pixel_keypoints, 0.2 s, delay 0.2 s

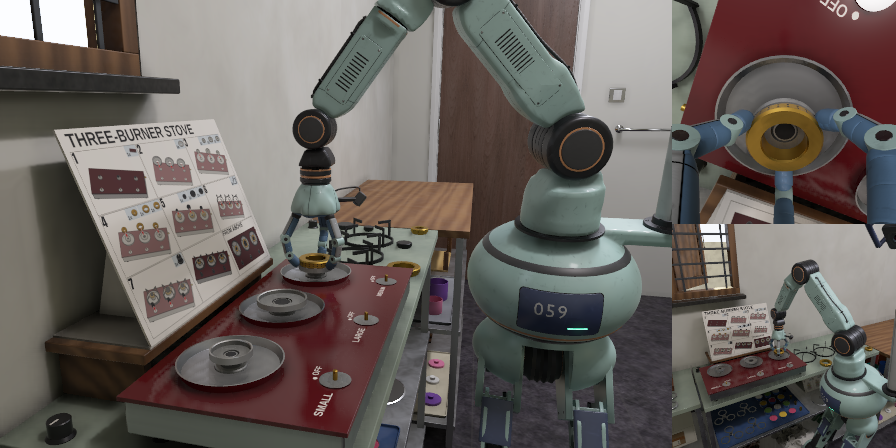R -39 67 1041, 0 97 23, -26 22 -94, 61, tips 0 -38 146, 34 20 146, -34 19 146. Base. Camera 408, 0 -97 -23

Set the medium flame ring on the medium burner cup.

R479462500486542504472560497t500495500i505502500m496502500 B500500500
